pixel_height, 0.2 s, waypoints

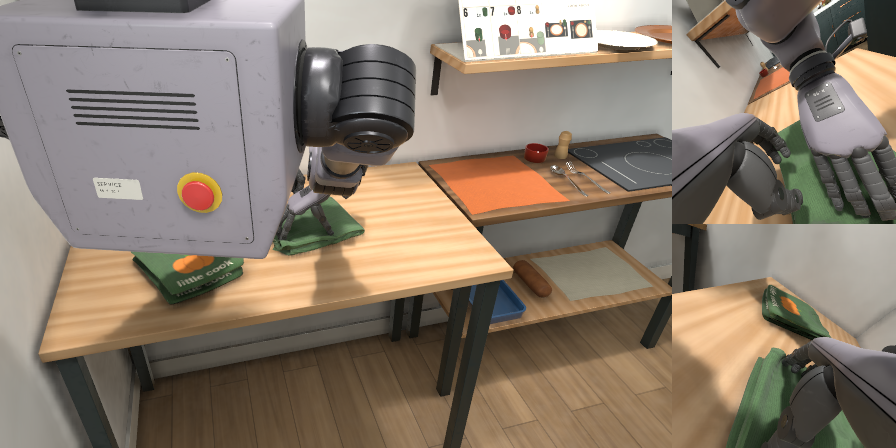R -79 732 1070, -3 100 -6, -97 -4 -22, 96, tips 15 -24 118, 26 105 124, 5 106 125, -16 106 122, -39 101 104. L -126 668 1164, 10 99 -6, -86 5 -50, 43, tips 15 -18 124, 23 -75 125, 5 -76 125, -13 -76 122, -34 -76 110. Base. Camera 756, 0 55 84, 100 -1 0

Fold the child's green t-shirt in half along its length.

R301234023500500500500t500504501i500501500m500501500r500501500l500500500 L287195088500500500501t500500500i500500500m500499500r500500500l500499500 B500500500
